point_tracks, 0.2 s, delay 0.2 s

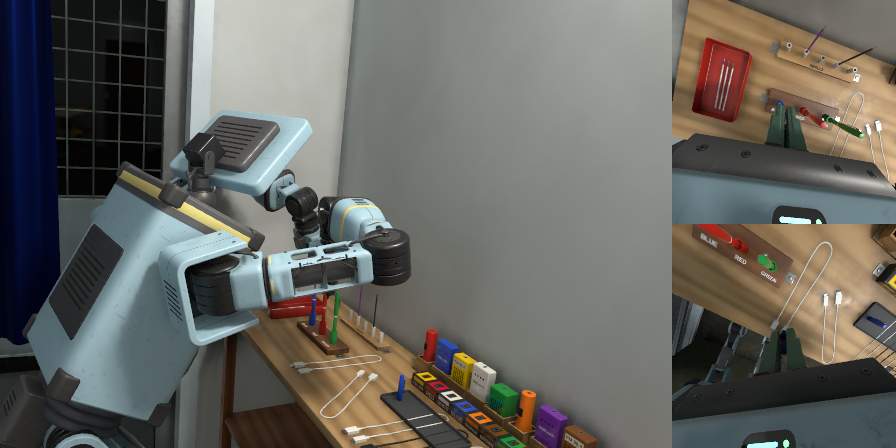R -19 168 1504, -9 97 21, 93 16 -33, 9. L -55 127 1711, 19 90 39, 53 24 -82, 3. Base. Camera 678, 9 -97 -21
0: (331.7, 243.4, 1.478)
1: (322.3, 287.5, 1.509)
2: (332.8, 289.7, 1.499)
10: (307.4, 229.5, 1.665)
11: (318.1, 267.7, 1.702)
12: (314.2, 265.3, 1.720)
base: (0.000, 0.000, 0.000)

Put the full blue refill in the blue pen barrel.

0: (331.7, 243.4, 1.478)
1: (324.0, 287.9, 1.507)
2: (331.2, 289.4, 1.501)
10: (305.9, 248.1, 1.676)
11: (316.3, 285.5, 1.714)
12: (312.9, 283.3, 1.730)
